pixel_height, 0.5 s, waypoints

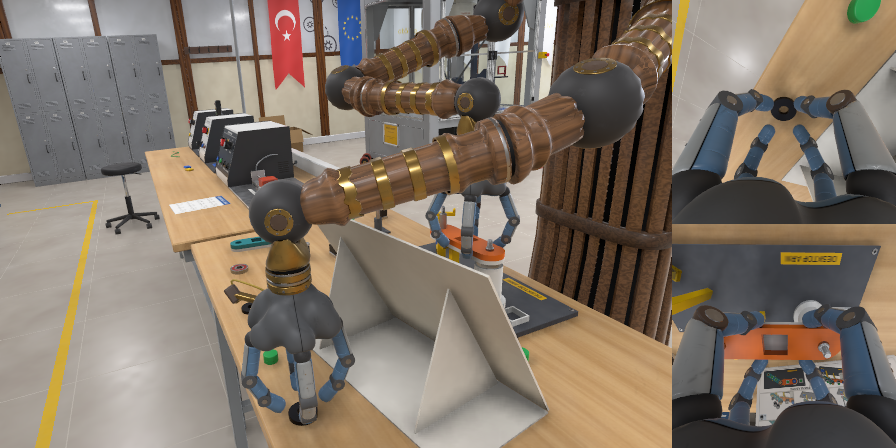R 258 361 883, 0 100 1, -35 1 -94, 82, tips 0 -51 179, 50 -2 179, -2 51 178, -52 0 179. L -77 455 551, 1 100 0, -24 0 97, 48, tips 0 33 179, 34 0 179, 0 -34 179, -34 0 179. Base. Camera 491, -2 33 94, 100 6 0

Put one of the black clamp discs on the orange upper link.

R470240130500500500510t500494500i504501500m501504500r494499500 L302404020500500500485t500495499i491500500m500509500r509500500 B500500500
